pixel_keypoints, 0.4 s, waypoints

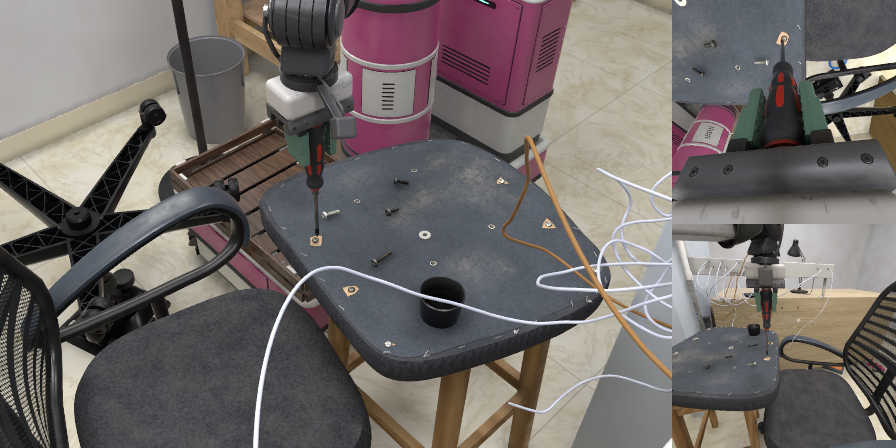R -31 -101 923, 1 72 69, -82 40 -40, 30. Camera 1399, -1 -73 -69

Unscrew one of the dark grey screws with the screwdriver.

R470261500481385486467380514
